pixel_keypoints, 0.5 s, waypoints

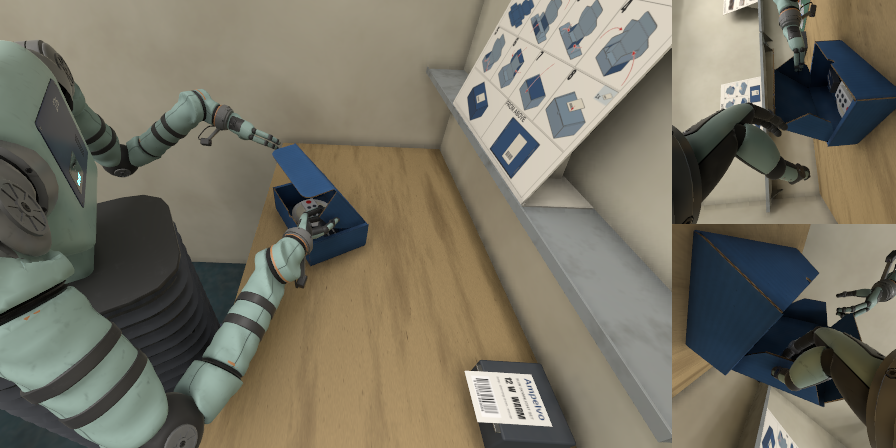R -3 -13 714, 87 -23 43, -47 -61 63, 0, tips 14 36 102, 18 46 105, 3 47 104. L -186 -223 838, 67 24 70, -64 -30 71, 58, tips 13 -4 104, 18 -75 105, 3 -75 105. Base. Camera 1405, 3 -73 -68

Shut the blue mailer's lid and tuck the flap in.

R452509502501494502497487502t503519490i498485492m500497499 L400316470425369473444364470t500502500i500498500m500498500 B500500500
